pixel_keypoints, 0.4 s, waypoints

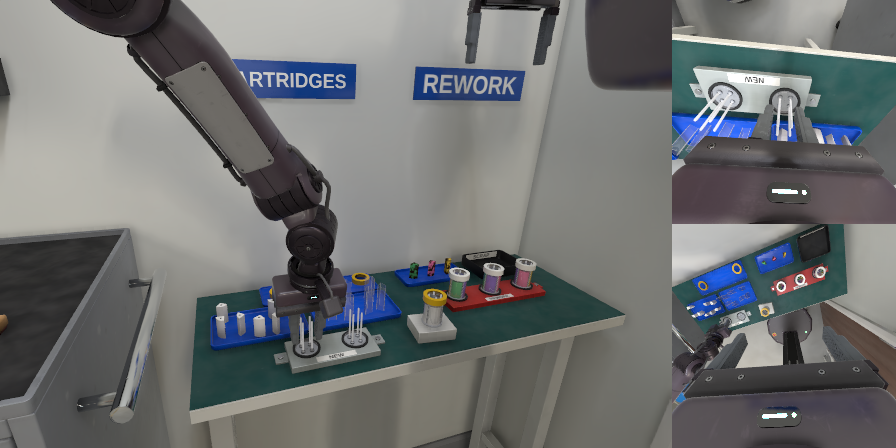R 287 -283 623, -2 94 34, 100 -1 8, 110. L -51 188 635, -8 84 53, -95 9 -29, 30. Base. Camera 439, 2 -94 -34

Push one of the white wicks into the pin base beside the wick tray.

R680134500 L471532482456622482481615480 B500500500
